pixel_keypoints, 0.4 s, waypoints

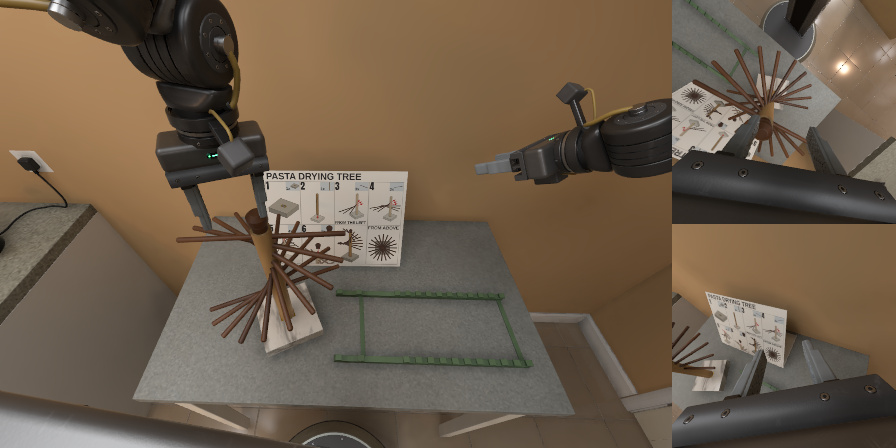R 306 -118 534, -40 -5 91, 85 -39 35, 51. L -145 -15 389, -4 72 70, -92 24 -30, 65. Base. Head 8 48. Camera 746, 0 -67 -74

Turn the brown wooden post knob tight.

R725392500643418500666401500 L332410349317570297393533371 B500500500
